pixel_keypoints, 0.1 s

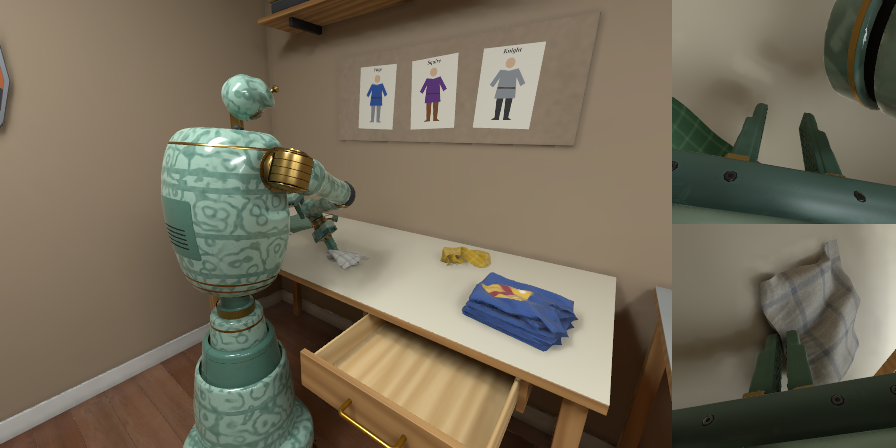R -4 115 1345, 48 86 -18, 57 -46 -67, 7. L -146 -46 1476, 35 84 41, -36 52 -77, 34. Base. Camera 1320, -1 -96 -29

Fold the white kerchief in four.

R485503500495542503501536497 L457449500 B500500500
